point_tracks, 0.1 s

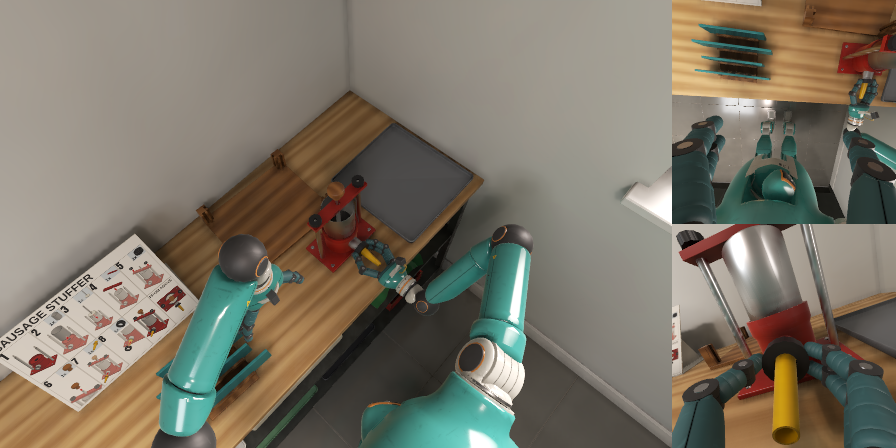R 80 79 1330, -73 -59 34, 67 -51 55, 42, tips 0 -29 145, 12 29 147, -12 30 146. L -126 159 885, 6 46 88, 69 -66 30, 126, tips 0 75 145, 12 -74 147, -12 -74 147. Base. Camera 2076, -6 -46 -88
0: (393.6, 275.6, 1.289)
1: (355.4, 255.6, 1.313)
2: (368.7, 244.3, 1.346)
3: (0.000, -0.029, 0.145)
4: (0.012, 0.029, 0.147)
5: (-0.012, 0.030, 0.146)
10: (258.2, 283.1, 0.779)
11: (297.4, 278.1, 0.907)
12: (243.2, 331.4, 0.863)
13: (0.000, 0.075, 0.145)
14: (0.012, -0.074, 0.147)
15: (-0.012, -0.074, 0.147)
base: (0.000, 0.000, 0.000)

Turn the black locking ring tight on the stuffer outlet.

0: (393.7, 275.5, 1.288)
1: (358.2, 251.8, 1.310)
2: (365.9, 248.1, 1.349)
3: (0.000, -0.019, 0.142)
4: (0.012, 0.021, 0.145)
5: (-0.012, 0.022, 0.144)
10: (258.1, 283.0, 0.779)
11: (297.3, 278.1, 0.907)
12: (243.1, 331.4, 0.863)
